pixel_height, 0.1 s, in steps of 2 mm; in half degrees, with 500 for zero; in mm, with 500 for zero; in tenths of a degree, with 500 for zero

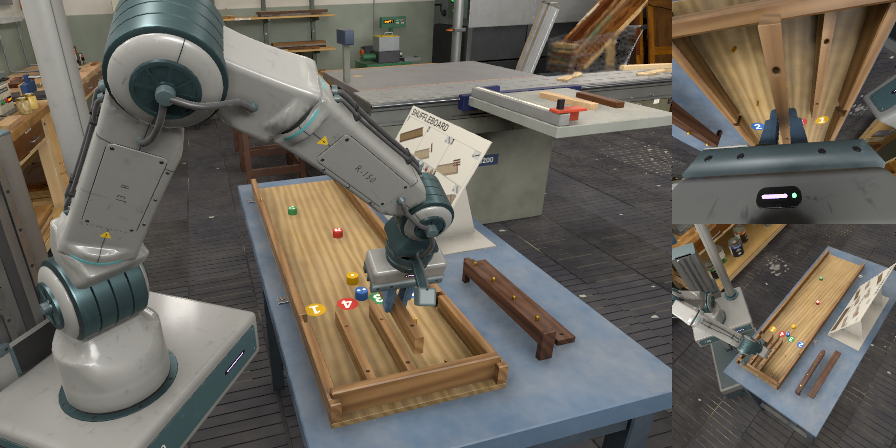R 81 458 681, -9 92 39, -97 0 -22, 13. Base. Camera 1419, -1 42 91, 100 3 0

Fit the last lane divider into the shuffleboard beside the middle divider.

R394302481500501500487 B503500521
